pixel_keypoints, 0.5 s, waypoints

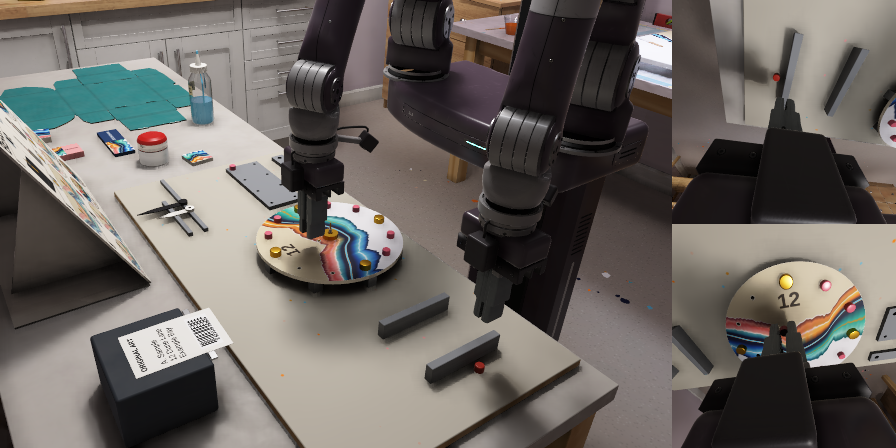R -37 4 930, -4 86 52, -56 -45 70, 11. L 190 104 744, -3 86 51, -57 -44 70, 3. Base. Camera 562, 3 -86 -51

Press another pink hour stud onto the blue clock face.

R500434439502550443492537441 L668500500643615502658633498 B500500500
